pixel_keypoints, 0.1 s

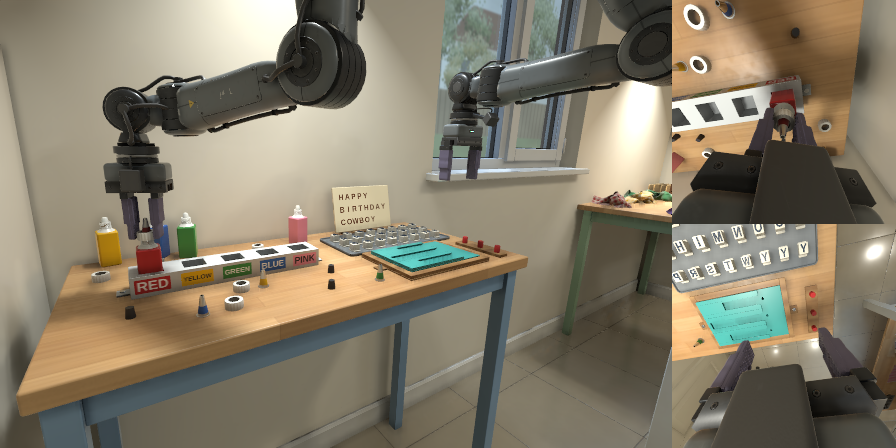R 315 -126 865, -2 97 22, 85 -10 51, 94. L -346 13 614, -2 97 22, -98 2 -19, 29. Base. Camera 269, 2 -97 -22

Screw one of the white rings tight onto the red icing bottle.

R625353500 L303411501301509519319512484 B500500500
